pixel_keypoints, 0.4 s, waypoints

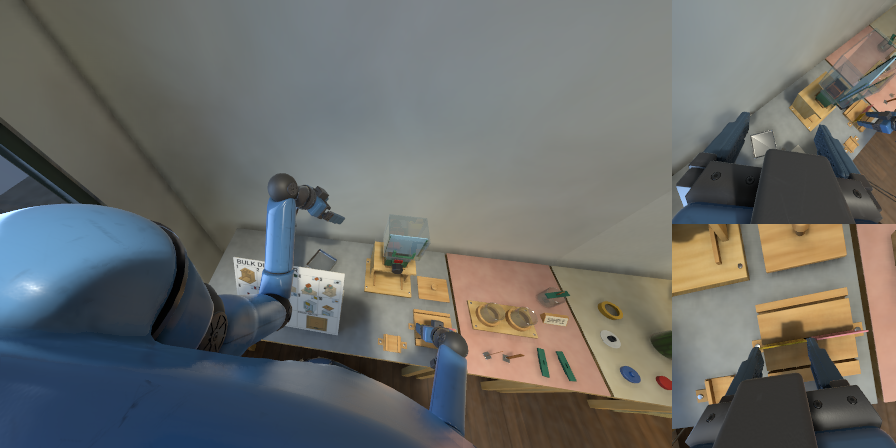R 359 410 877, 6 24 97, 99 11 -9, 63. L -14 -48 753, 54 19 82, 53 68 -51, 94. Base. Camera 1003, 0 -61 -79

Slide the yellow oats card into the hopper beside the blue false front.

R601628389578618405599622405 L472462500 B500500500
